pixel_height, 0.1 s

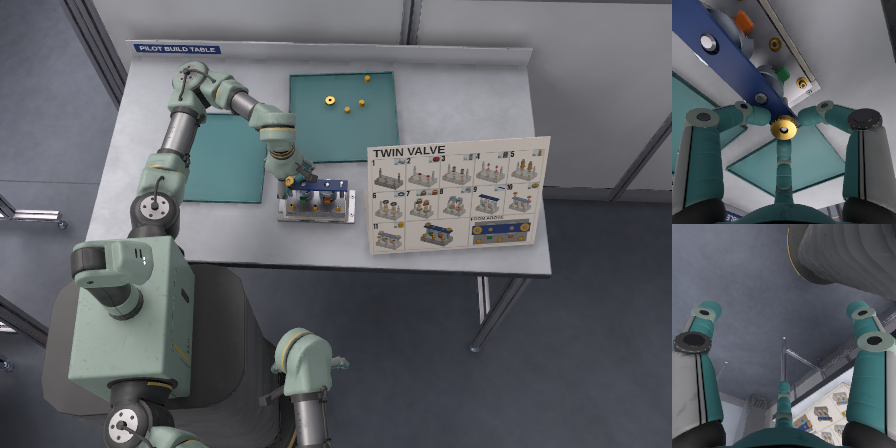R -75 1250 269, 0 100 0, -7 0 100, 142, tips 0 -82 147, 71 41 147, -71 41 147. L -146 1336 796, 1 100 0, -18 0 -98, 34, tips 0 25 132, 22 -12 133, -22 -12 132. Base. Camera 1436, -2 89 45, 100 2 0

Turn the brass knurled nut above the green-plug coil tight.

R310386185 L288182099500420500501t500499499i500500500m500500500 B500500500
